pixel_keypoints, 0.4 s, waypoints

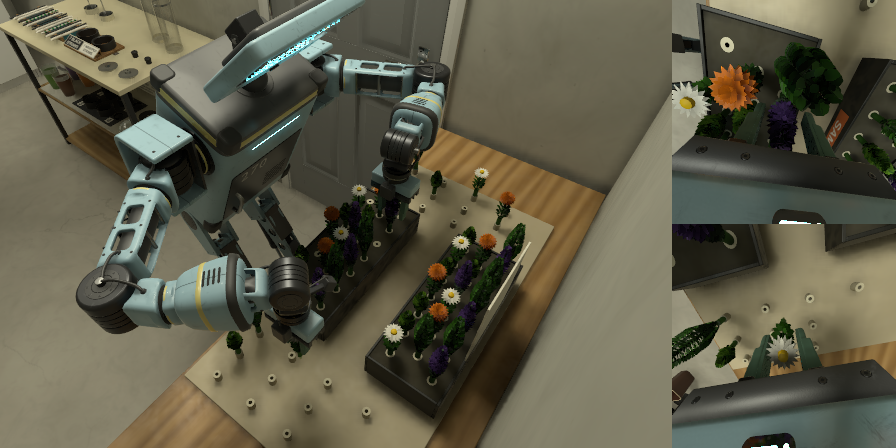R -79 240 919, 0 67 74, 80 45 -41, 33. L 145 -36 1170, 1 66 75, 80 45 -41, 51. Base. Camera 1014, -1 -67 -75

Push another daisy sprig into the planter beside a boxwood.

R446543580444586571459602575 L563404472 B500500500
